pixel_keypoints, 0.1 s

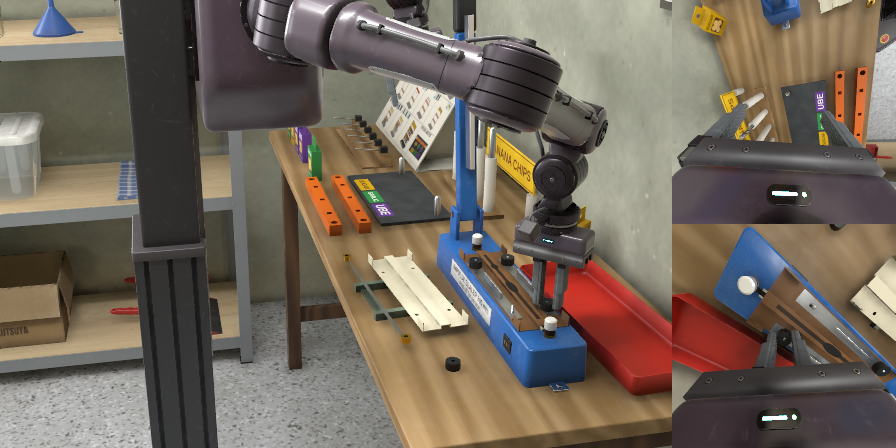R 330 115 1391, 1 92 39, -83 -21 52, 21. L 177 -259 1781, 22 93 31, -97 18 15, 110. Base. Camera 726, -1 -92 -38

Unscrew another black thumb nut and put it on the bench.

R716503501716609508702609494 L576216500 B500500500
